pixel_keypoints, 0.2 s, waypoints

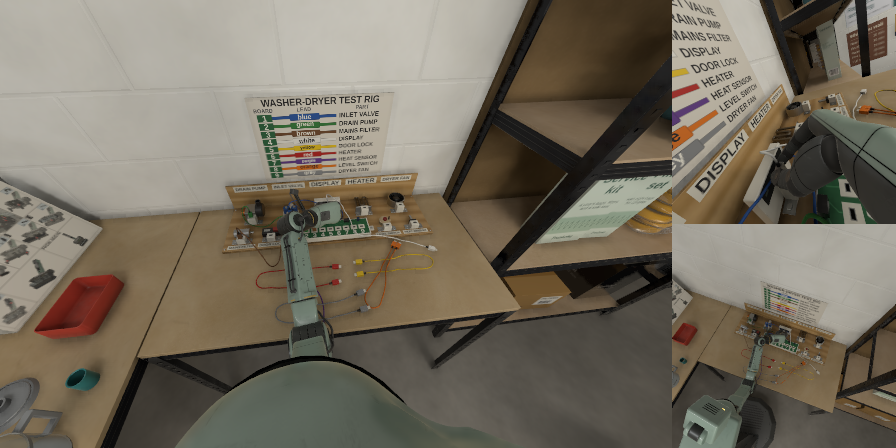R -34 -78 927, -7 -23 97, 100 -7 5, 2, tips 21 41 149, 21 70 151, 8 54 76, -13 52 67. Base. Head -17 46. Camera 1516, 0 -70 -72

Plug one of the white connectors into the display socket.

R492479504490472504493471503t501512497i502488496m500500500r500500500 B500500500
